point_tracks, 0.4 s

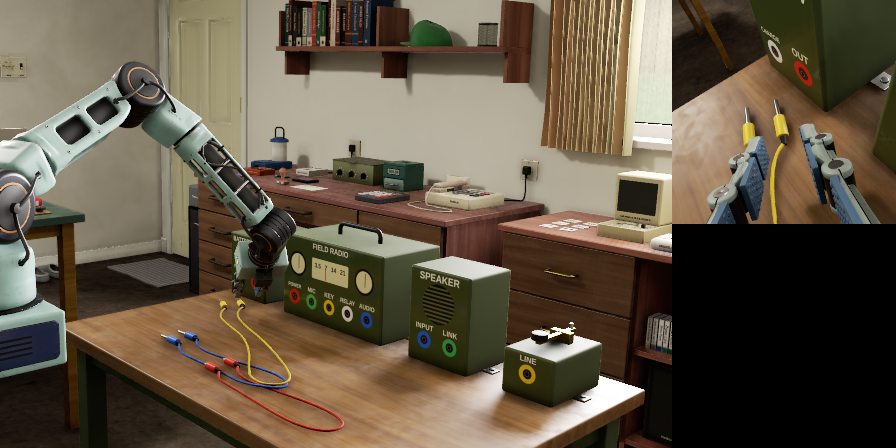R -188 139 1783, -25 45 86, 95 -4 30, 32. Base. Camera 541, 2 -98 -19
0: (257.4, 264.7, 1.680)
1: (235.9, 288.2, 1.775)
2: (259.7, 286.7, 1.791)
base: (0.000, 0.000, 0.000)

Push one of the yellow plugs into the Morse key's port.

0: (252.2, 270.3, 1.723)
1: (230.9, 293.1, 1.817)
2: (254.2, 291.4, 1.834)
